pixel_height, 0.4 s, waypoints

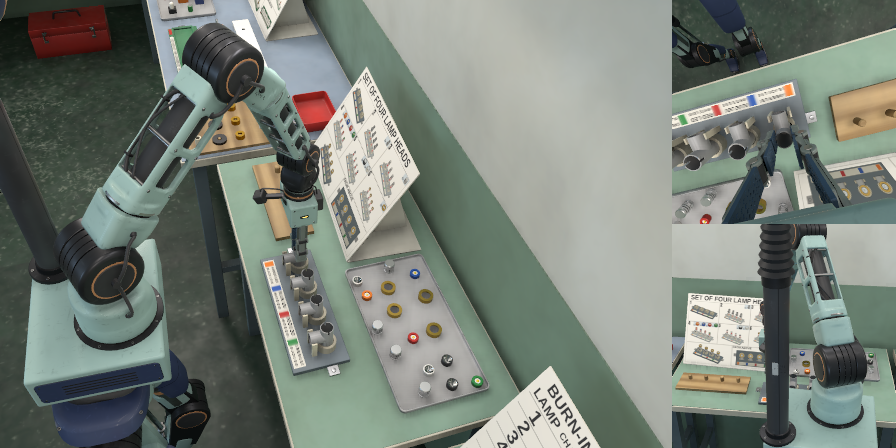R -46 1102 949, 0 100 0, -29 0 96, 25. Base. Camera 1182, 3 73 68, 100 -4 0

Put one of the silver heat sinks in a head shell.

R298247080500499500523
